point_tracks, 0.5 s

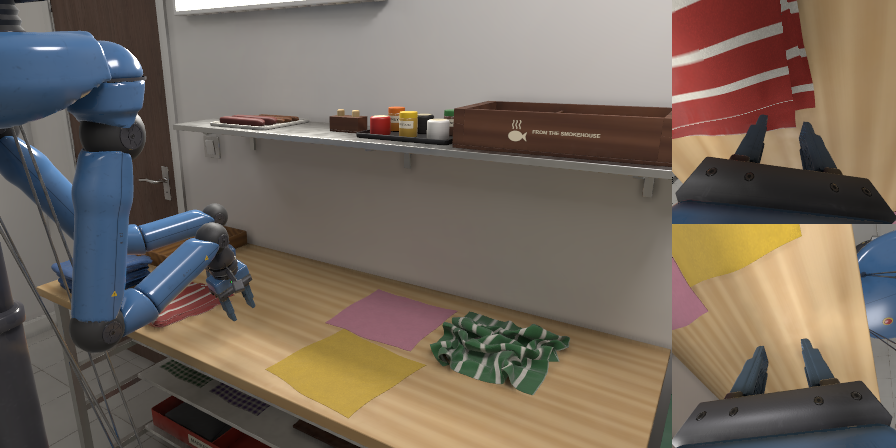R -241 214 1380, 20 81 56, -72 51 -47, 48. L -349 190 1653, 2 95 30, 88 -16 44, 46. Base. Camera 724, -2 -95 -30
0: (225.0, 271.6, 1.313)
1: (250.5, 299.9, 1.396)
2: (229.0, 315.3, 1.364)
10: (216.8, 248.6, 1.617)
11: (230.6, 283.5, 1.668)
12: (209.4, 288.0, 1.639)
base: (0.000, 0.000, 0.000)

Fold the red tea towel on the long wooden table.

10: (215.9, 253.2, 1.605)
11: (228.5, 287.3, 1.662)
12: (209.7, 293.9, 1.619)
